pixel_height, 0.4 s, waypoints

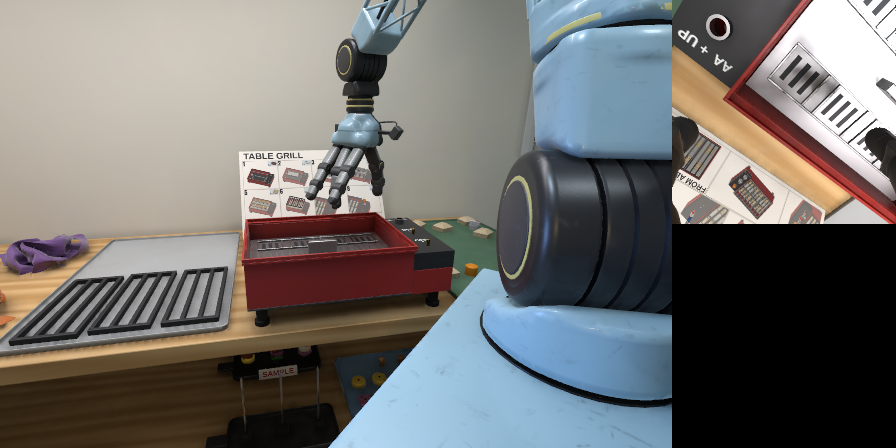R 51 174 802, 0 100 0, -64 0 -77, 135, tips 0 -81 176, 30 125 157, 0 77 178, -30 125 157. Base. Camera 372, 0 30 95, 100 0 0

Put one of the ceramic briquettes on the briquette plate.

R369191193500559500473t500511500i500500500m500483500r500500500
